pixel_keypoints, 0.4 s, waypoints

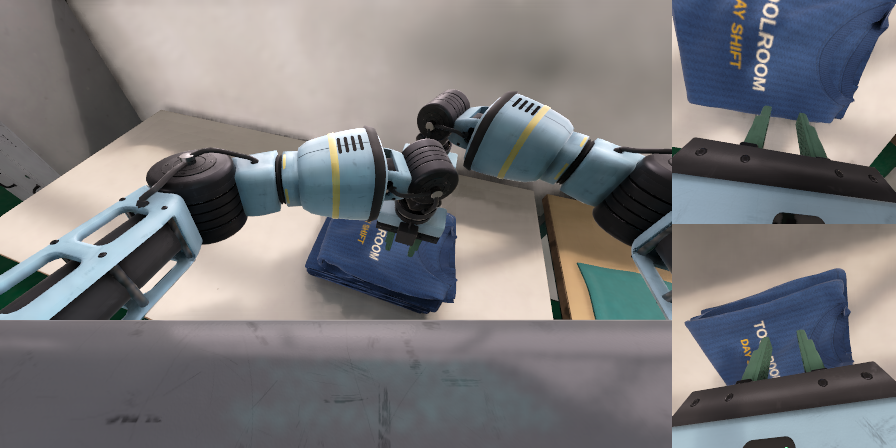R 197 -74 639, 1 59 81, 94 27 -22, 36. L 135 48 545, 1 60 80, 94 26 -21, 36. Base. Head 0 52. Camera 1432, 0 -62 -79

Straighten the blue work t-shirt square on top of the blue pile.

R592395501 L576478500 B524565500
